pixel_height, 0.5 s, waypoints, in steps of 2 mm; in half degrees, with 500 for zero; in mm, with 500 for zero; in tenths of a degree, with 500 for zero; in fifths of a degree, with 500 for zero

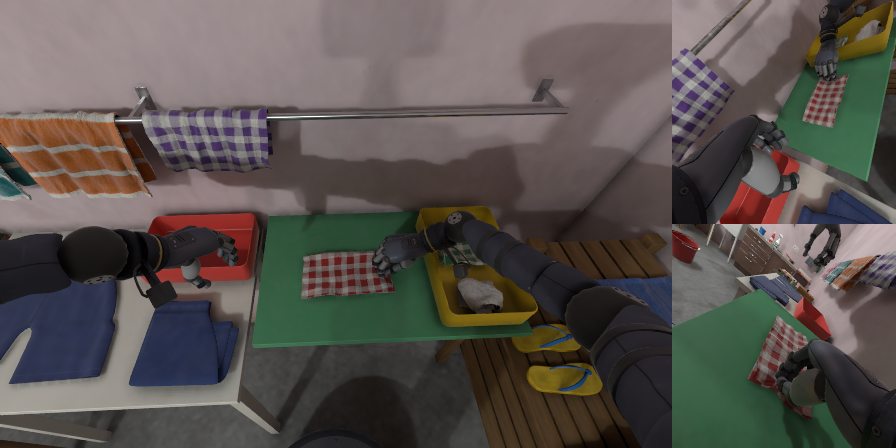R 131 692 414, -25 97 0, -97 -25 -5, 0, tips 15 48 120, 21 56 124, 4 56 123, -12 54 122, -27 56 110. L -229 514 311, 5 100 7, -60 9 -80, 44, tips 15 -17 124, 21 -76 125, 4 -76 125, -13 -76 121, -28 -78 109. Base. Head 0 50. Camera 1527, 0 77 64, 100 0 0

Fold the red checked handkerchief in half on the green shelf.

R384268426501499496501t500494504i500498501m500498502r500496500l500495500 L217270506500500500501t500500500i500500500m500500500r500500500 B500500500 E501500
